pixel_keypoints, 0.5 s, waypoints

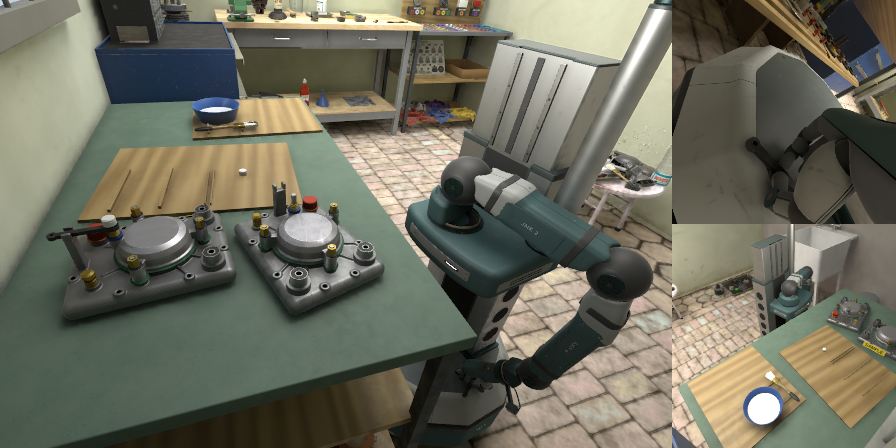R 400 480 1076, 2 72 70, -79 -42 45, 0, tips 18 34 106, 19 55 108, 6 44 64. Base. Camera 1251, 6 -81 -59

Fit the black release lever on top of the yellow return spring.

R642707494636737492628729496t500507497i502493496m500501499 B500500500
